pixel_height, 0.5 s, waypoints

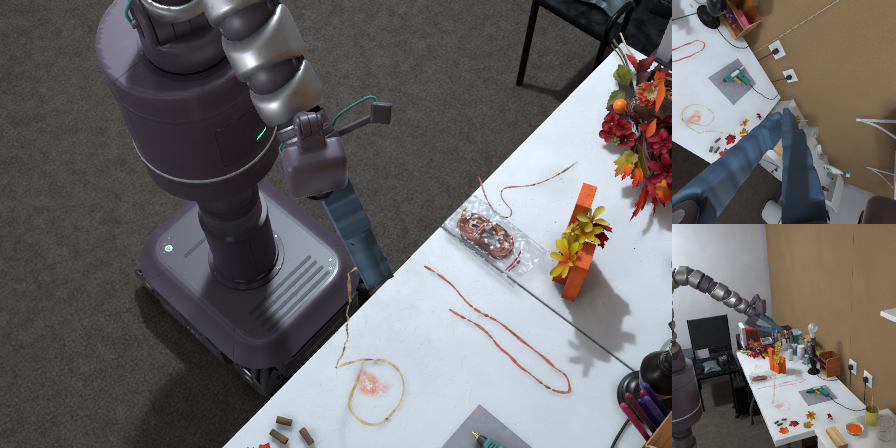R -1 975 477, 40 63 -66, 18 -77 -62, 0. Camera 1472, -4 87 49, 100 5 0

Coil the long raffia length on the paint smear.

R395314427506486521500
